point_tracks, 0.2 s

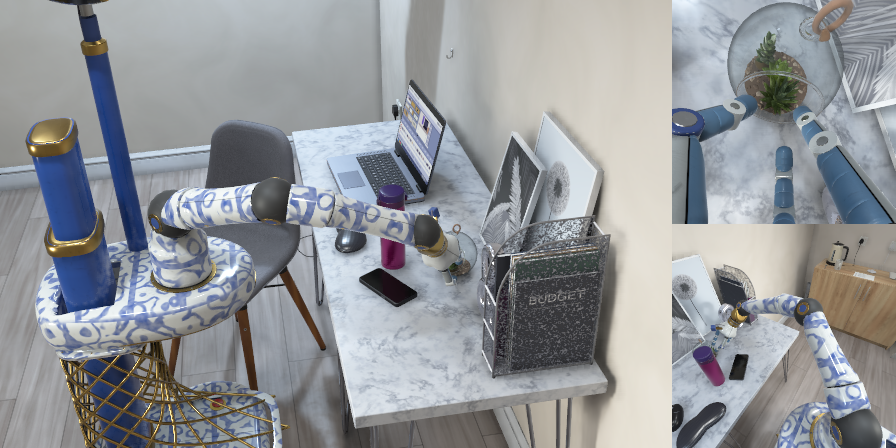R 276 92 1959, 36 30 89, 85 30 -44, 45, tips 0 -35 146, 10 13 155, -34 20 147. Camera 1180, -6 -85 -52
0: (437.4, 247.7, 1.852)
1: (437.4, 257.0, 1.973)
2: (461.9, 265.5, 1.945)
3: (0.000, -0.035, 0.146)
4: (0.010, 0.013, 0.155)
5: (-0.034, 0.020, 0.147)

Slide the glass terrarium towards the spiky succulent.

0: (436.5, 248.5, 1.845)
1: (436.7, 257.8, 1.965)
2: (461.1, 266.3, 1.937)
3: (0.000, -0.034, 0.146)
4: (0.011, 0.013, 0.156)
5: (-0.035, 0.020, 0.147)
